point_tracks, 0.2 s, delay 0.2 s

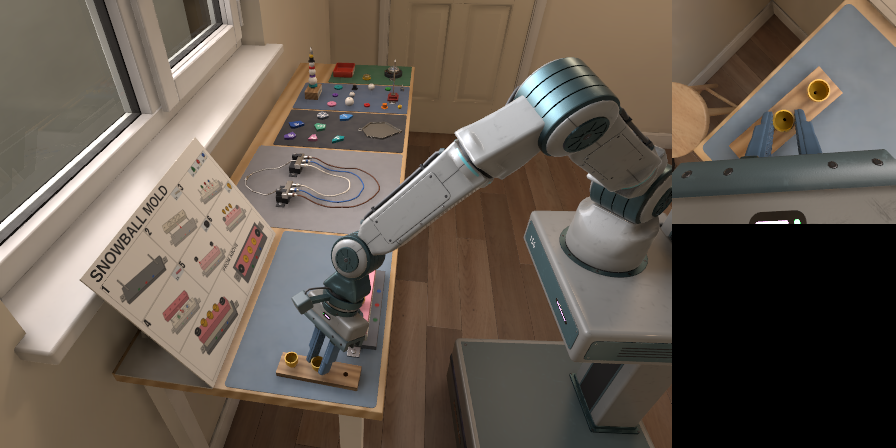R -30 245 804, -30 88 37, -65 -47 59, 23. Base. Camera 740, -3 -76 -64
0: (338.2, 305.5, 0.759)
1: (325.8, 368.2, 0.791)
2: (310.5, 352.4, 0.817)
base: (0.000, 0.000, 0.000)

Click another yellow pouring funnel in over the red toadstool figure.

0: (340.9, 278.5, 0.730)
1: (325.2, 342.3, 0.765)
2: (314.2, 331.3, 0.783)
